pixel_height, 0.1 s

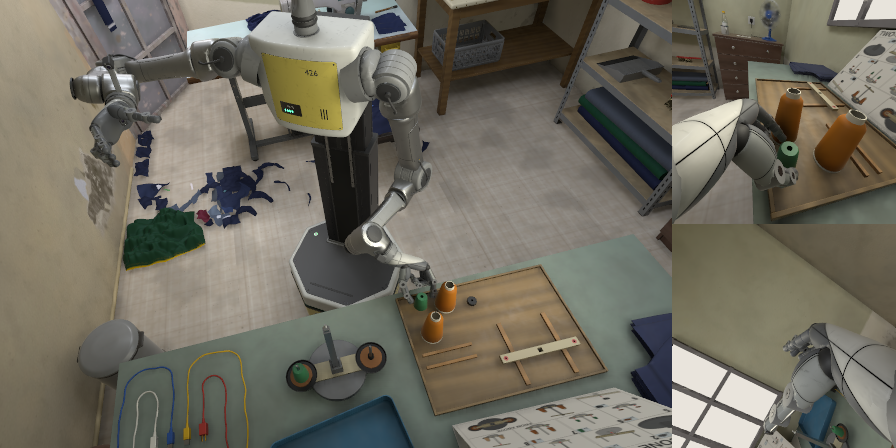R -469 498 654, 82 -8 -57, -57 5 -82, 104, tips 9 -10 133, 25 112 135, 7 113 135, -11 113 131. L 149 1055 543, 17 73 -66, -97 0 -25, 29, tips 13 -19 134, 17 -82 136, 7 -47 80, -11 -43 71. Base. Camera 1104, -7 79 61, 100 9 0

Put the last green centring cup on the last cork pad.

R130133606500500500500 L420295049500500500497t500497501i499504500m500500500r499500499 B500500500
